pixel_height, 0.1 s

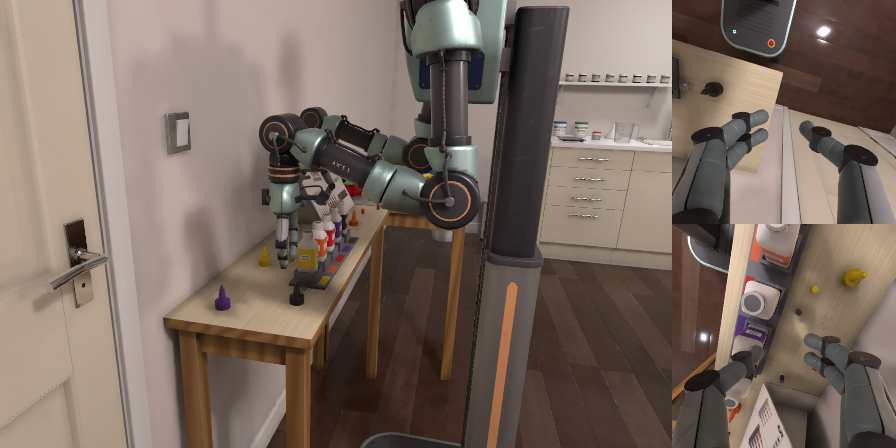R -60 345 1404, 0 100 0, -99 0 -14, 44, tips 0 -31 146, 12 30 147, -12 30 147. L -92 330 891, 0 100 0, -2 0 -100, 34, tips 0 26 145, 12 -25 146, -12 -25 146. Base. Camera 513, 1 28 96, 100 -2 0

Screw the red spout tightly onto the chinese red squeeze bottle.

R301202148500452501501t500500500i500500500m500500500 L284254183500500500501t500501500i500500500m500500500 B500500500
